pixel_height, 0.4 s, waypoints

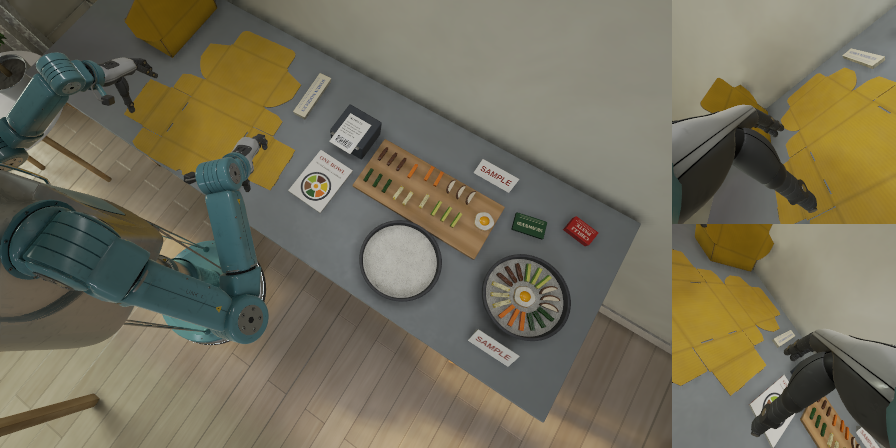R -247 842 385, 0 100 2, 23 -2 97, 96, tips 15 -12 123, 21 106 124, 4 106 125. L -576 848 620, 1 100 2, -39 2 -92, 96, tips 15 12 123, 21 -106 124, 4 -106 125. Base. Camera 1066, -4 96 26, 100 5 0

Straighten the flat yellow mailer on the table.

R253112224510464500500 L124080222507535494500 B500500500
